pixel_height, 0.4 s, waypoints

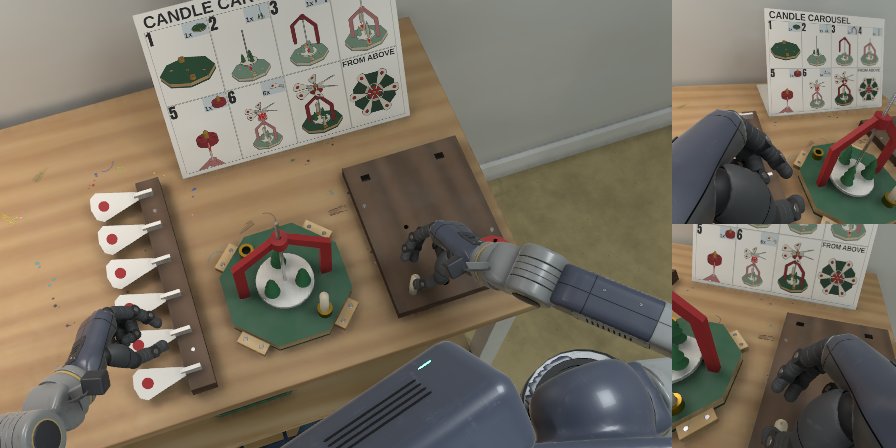R 112 1217 518, -51 85 -12, -21 1 98, 30, tips 15 24 124, 23 69 126, 6 69 125, -10 40 66, -21 39 59. L -252 1125 383, 65 70 28, 32 9 -94, 8, tips 15 -31 124, 16 -63 125, 6 -44 75, -10 -40 66, -21 -39 60. Base. Camera 1307, -1 90 44, 100 1 0

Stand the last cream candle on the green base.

R436260084499483503499t500500500r500500500l500500499 L155333182500500500501t500500500i499500501m500500500r500500500l500500501
